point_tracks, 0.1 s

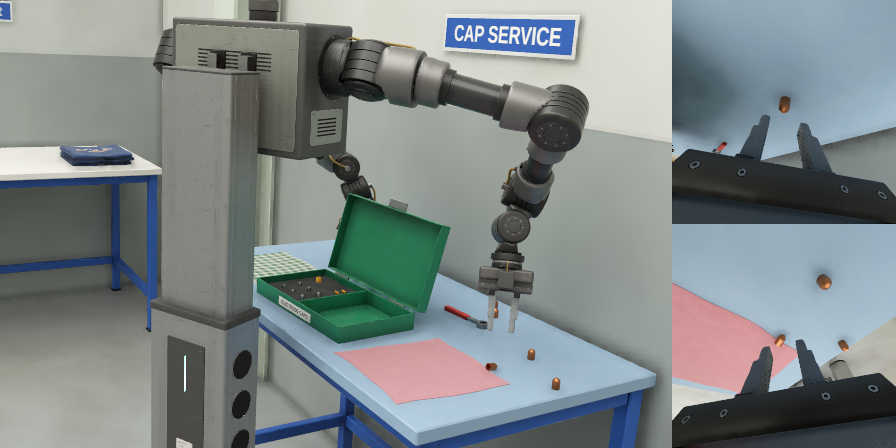R 346 214 1680, -12 99 -10, 98 10 -18, 32. L 140 97 2251, 40 91 -7, 53 -17 83, 38. Base. Camera 659, 5 -97 -23
0: (505.6, 268.4, 1.692)
1: (487.5, 323.8, 1.685)
2: (512.7, 326.8, 1.675)
10: (367.7, 218.6, 2.260)
11: (389.7, 255.6, 2.275)
12: (379.8, 259.8, 2.227)
base: (0.000, 0.000, 0.000)

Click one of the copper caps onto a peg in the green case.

0: (507.5, 271.6, 1.692)
1: (486.3, 325.7, 1.678)
2: (511.4, 329.9, 1.662)
